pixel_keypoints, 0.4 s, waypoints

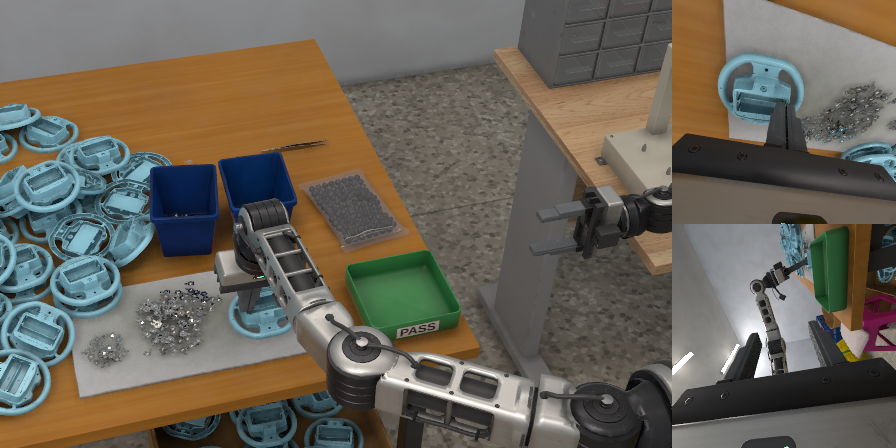R 324 14 1760, -96 17 -24, -4 74 67, 60. L -140 123 1750, -18 60 78, -94 13 -32, 0. Camera 1304, 3 -75 -66

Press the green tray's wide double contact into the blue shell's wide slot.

R771492500708483500700539500 L417558498405619501415616500
